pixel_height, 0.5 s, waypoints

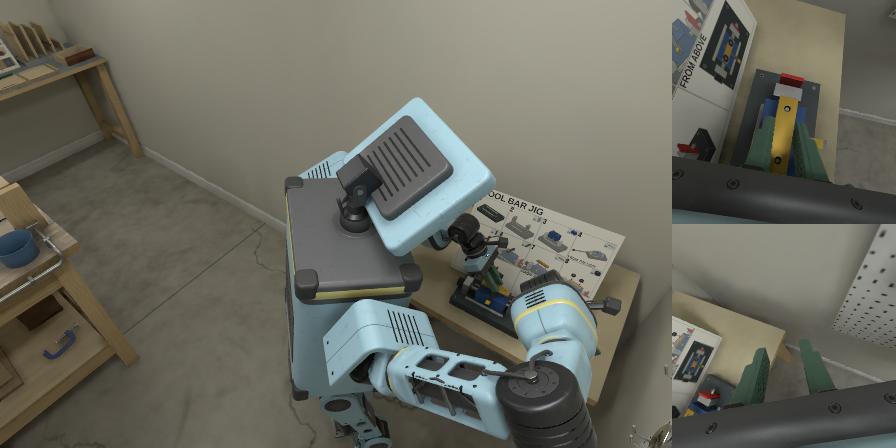R 497 801 463, 64 77 -5, -8 1 -100, 34. L 437 1009 781, 51 77 -39, -62 1 -79, 21. Base. Camera 1125, -3 69 73, 100 5 0

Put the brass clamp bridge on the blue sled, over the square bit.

L494286102500500500479 B500500500
